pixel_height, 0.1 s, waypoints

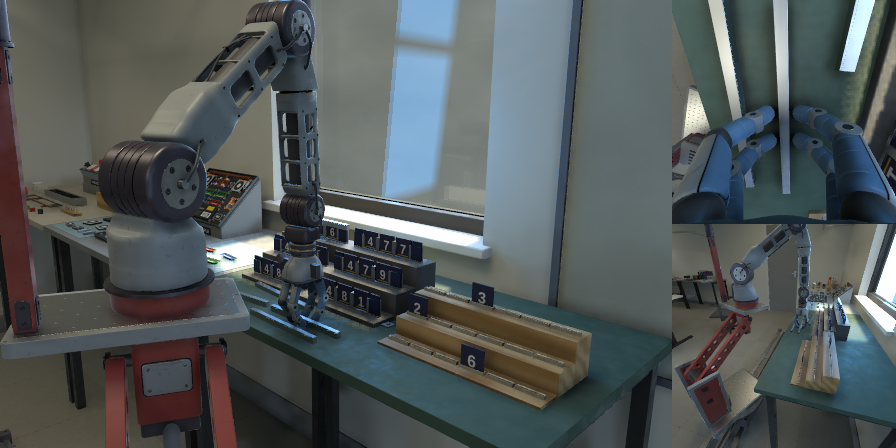R -76 499 1256, -1 100 0, 73 1 68, 20, tips 18 -18 147, 18 18 147, -18 18 147, -18 -17 146. Base. Camera 516, 0 22 98, 100 0 0

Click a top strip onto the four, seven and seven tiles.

R303317014501500500501t500500500i500500500m500499500r500500501 B500500500
